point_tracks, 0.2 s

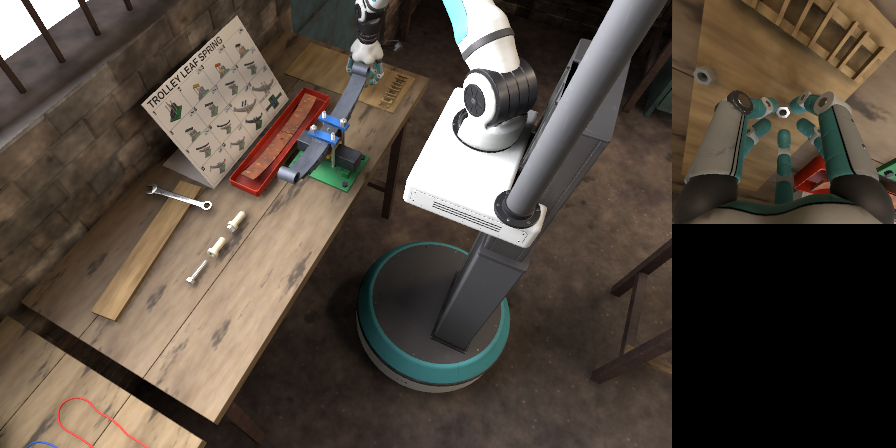R 97 -489 1526, 0 54 84, -79 52 -33, 34, tips 0 -25 147, 24 -8 146, 15 20 147, -15 20 147, -24 -8 147. Base. Camera 1923, 0 -53 -85
0: (366.1, 46.1, 1.424)
1: (370.2, 73.8, 1.535)
2: (357.8, 80.4, 1.517)
3: (0.000, -0.025, 0.147)
4: (0.024, -0.008, 0.146)
5: (0.015, 0.020, 0.147)
6: (-0.015, 0.020, 0.147)
7: (-0.024, -0.008, 0.147)
base: (0.000, 0.000, 0.000)

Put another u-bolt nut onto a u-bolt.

0: (366.2, 48.8, 1.434)
1: (370.2, 76.1, 1.544)
2: (357.9, 82.8, 1.526)
4: (0.024, -0.007, 0.146)
5: (0.014, 0.020, 0.146)
7: (-0.025, -0.008, 0.147)
